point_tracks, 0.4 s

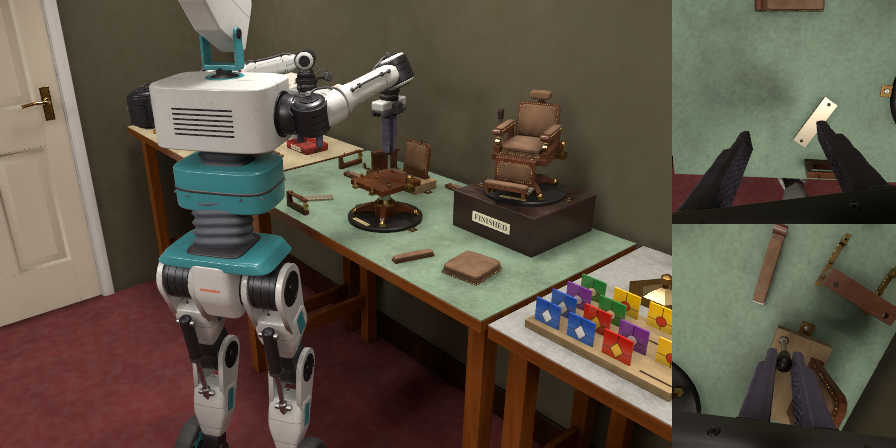R 178 -255 2148, 4 92 40, 66 -32 68, 17. L -84 -270 2071, 4 92 40, 73 25 -64, 76. Base. Camera 753, -4 -92 -40
0: (388.0, 111.8, 2.100)
1: (384.7, 148.3, 2.135)
2: (391.4, 145.7, 2.161)
10: (306.9, 103.0, 2.023)
11: (319.6, 142.2, 2.041)
12: (298.6, 137.3, 2.102)
base: (0.000, 0.000, 0.000)

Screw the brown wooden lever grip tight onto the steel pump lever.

0: (387.9, 111.5, 2.099)
1: (380.9, 147.8, 2.140)
2: (395.2, 145.8, 2.155)
